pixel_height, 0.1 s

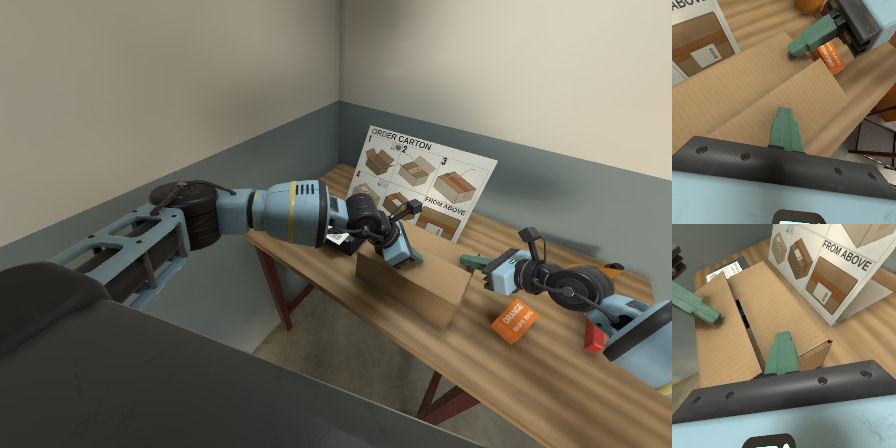R 325 481 373, -46 54 71, 84 -1 55, 0. L 198 470 368, 71 71 4, 6 1 -100, 0. Base. Camera 610, 0 69 72, 100 0 0

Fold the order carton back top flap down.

R465261123499500500500 L415260128500500501500 B500500500
